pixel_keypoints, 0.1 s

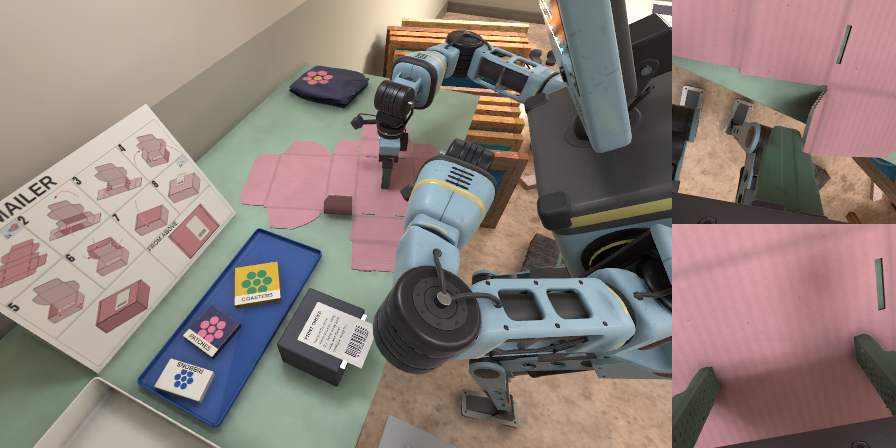R 133 -143 956, 1 66 75, 10 -75 66, 100. L 224 -9 782, 3 44 90, 11 -90 43, 0. Base. Camera 641, -2 -66 -75

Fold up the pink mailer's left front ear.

R553365505548442506548402501 L611413546598467526598477522 B500500500
